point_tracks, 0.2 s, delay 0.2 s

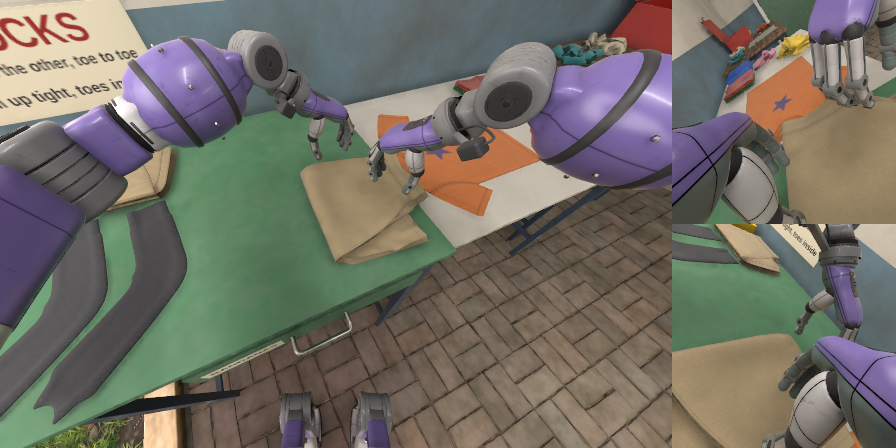R 109 -85 444, 0 57 82, -80 -49 34, 50, tips 15 14 124, 21 79 125, 4 79 125, -13 80 121. L -9 -172 514, 4 55 83, -87 43 -24, 50, tips 15 -14 124, 21 -79 125, 4 -79 125, -13 -80 122. Base. Head 0 55. Camera 1236, 0 -57 -82
0: (405.6, 123.3, 0.345)
1: (406.1, 187.8, 0.432)
2: (374.7, 172.8, 0.455)
3: (0.015, 0.014, 0.124)
4: (0.021, 0.079, 0.125)
5: (0.004, 0.079, 0.125)
6: (-0.013, 0.080, 0.121)
10: (327.1, 94.5, 0.414)
11: (317.3, 153.7, 0.506)
12: (344.1, 143.0, 0.523)
13: (0.015, -0.014, 0.124)
14: (0.021, -0.079, 0.125)
15: (0.004, -0.079, 0.125)
16: (-0.013, -0.080, 0.122)
base: (0.000, 0.000, 0.000)
head: (-0.001, 0.961)

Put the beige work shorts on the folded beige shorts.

0: (396.9, 128.5, 0.337)
1: (396.9, 196.9, 0.418)
2: (370.3, 175.0, 0.452)
3: (0.015, 0.013, 0.124)
4: (0.021, 0.080, 0.125)
5: (0.004, 0.081, 0.125)
6: (-0.013, 0.081, 0.121)
10: (315.9, 96.4, 0.411)
11: (308.1, 155.8, 0.503)
12: (337.0, 144.6, 0.519)
13: (0.015, -0.013, 0.124)
14: (0.021, -0.081, 0.125)
15: (0.004, -0.081, 0.125)
16: (-0.013, -0.082, 0.122)
